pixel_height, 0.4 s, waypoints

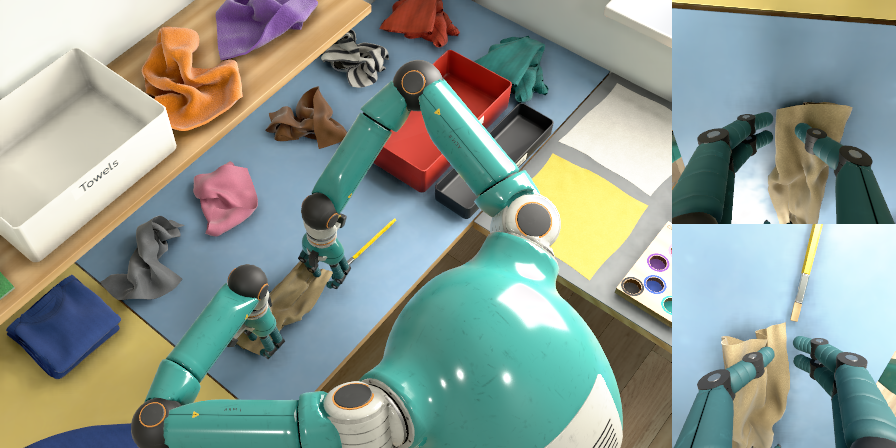R -84 1583 968, -1 100 0, 88 1 -47, 20, tips 0 -19 146, 12 18 147, -12 18 147. L -215 1582 814, -2 100 2, -76 -3 65, 24, tips 0 21 146, 12 -20 147, -12 -20 147. Base. Camera 1614, -3 82 57, 100 4 0

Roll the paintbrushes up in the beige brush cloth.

R324275028500500500499t500500500i500500500m500500500 L259341030t500500500i500500500m500500500
